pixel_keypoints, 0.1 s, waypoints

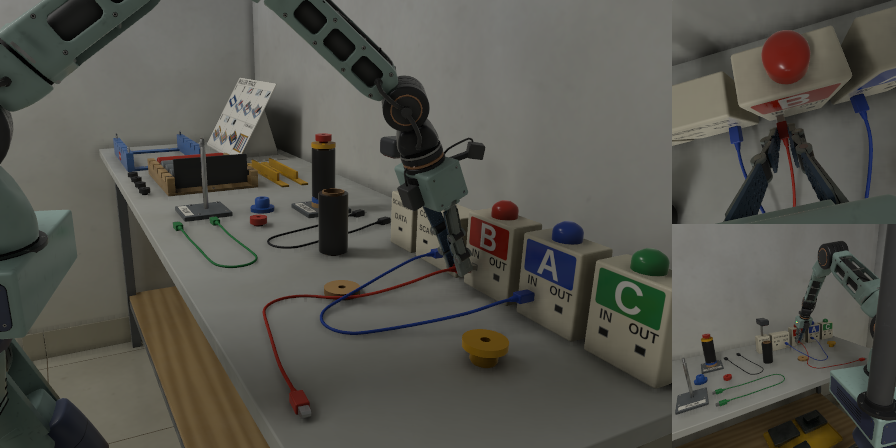R 198 59 967, 36 83 43, 44 26 -86, 16. Base. Camera 1244, 0 -96 -29

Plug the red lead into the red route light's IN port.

R602460502619549496626554510 B500500500
